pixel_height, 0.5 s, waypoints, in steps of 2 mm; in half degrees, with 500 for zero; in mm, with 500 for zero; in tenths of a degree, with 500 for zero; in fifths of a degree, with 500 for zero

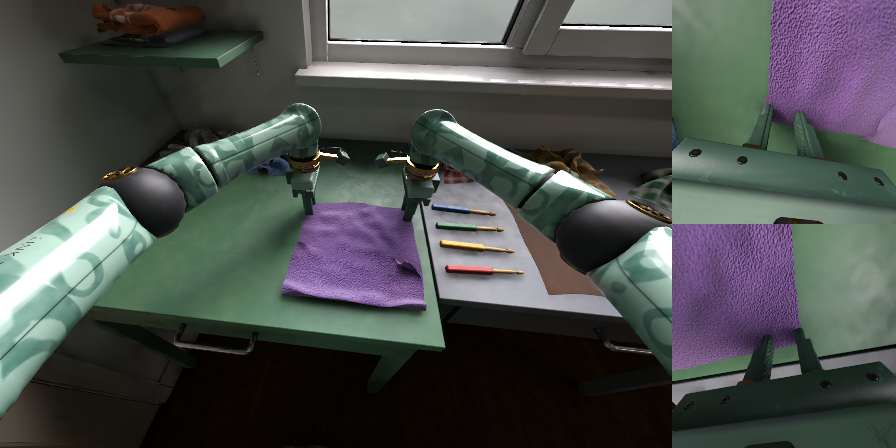R 181 425 427, -1 100 0, 9 0 100, 29. L -67 425 450, 1 100 -1, -8 -1 -100, 28. Base. Head 5 48. Camera 1199, 0 74 67, 100 0 0

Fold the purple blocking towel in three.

R406212385499500500491 L309206385500501500493 B500500500
